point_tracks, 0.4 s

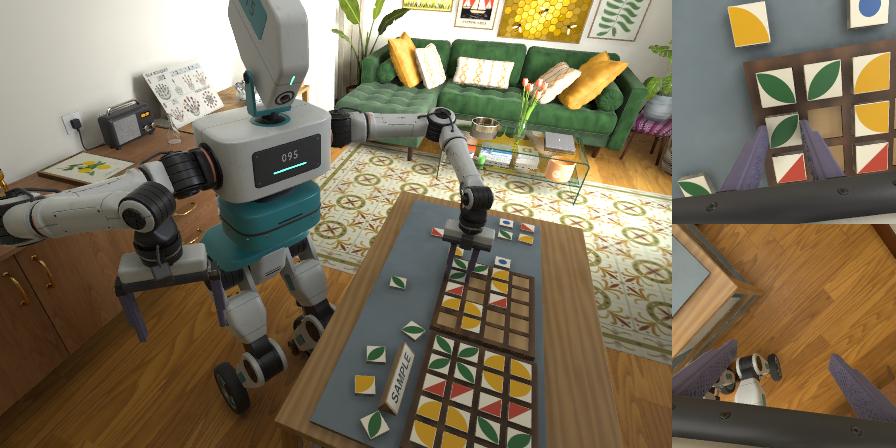R -283 188 735, -2 82 57, -96 14 -23, 128. L 360 147 1172, -3 82 57, 92 23 -30, 44. Base. Camera 818, 2 -82 -57
0: (167.8, 275.9, 0.666)
1: (223.3, 316.6, 0.752)
2: (139.1, 332.5, 0.717)
10: (465.8, 240.4, 1.104)
11: (468.3, 275.8, 1.162)
12: (446.2, 269.9, 1.181)
base: (0.000, 0.000, 0.000)

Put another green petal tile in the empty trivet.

0: (167.8, 275.9, 0.666)
1: (223.3, 316.7, 0.752)
2: (139.0, 332.6, 0.717)
10: (465.7, 240.4, 1.104)
11: (470.9, 276.6, 1.160)
12: (443.6, 269.3, 1.184)
